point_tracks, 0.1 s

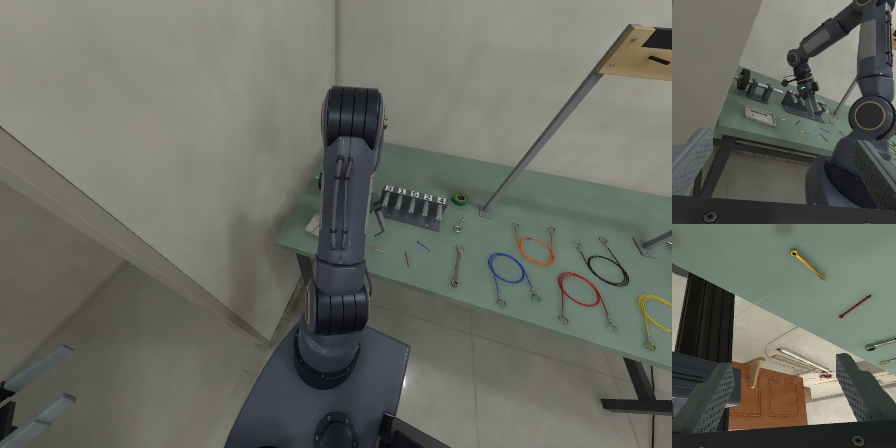R 117 34 720, 38 90 20, 85 -42 32, 80. L -434 241 353, 62 -58 53, 75 24 -62, 110. Camera 1510, 0 -60 -80
0: (358.2, 198.9, 0.696)
1: (358.8, 240.4, 0.704)
2: (383.6, 226.8, 0.736)
10: (-58.5, 463.0, 0.290)
11: (58.9, 406.7, 0.313)
12: (59.7, 351.3, 0.393)

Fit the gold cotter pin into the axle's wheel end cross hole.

0: (351.7, 207.1, 0.709)
1: (363.4, 246.1, 0.717)
2: (379.9, 226.4, 0.764)
10: (-58.5, 463.1, 0.290)
11: (58.9, 406.8, 0.313)
12: (59.7, 351.3, 0.393)
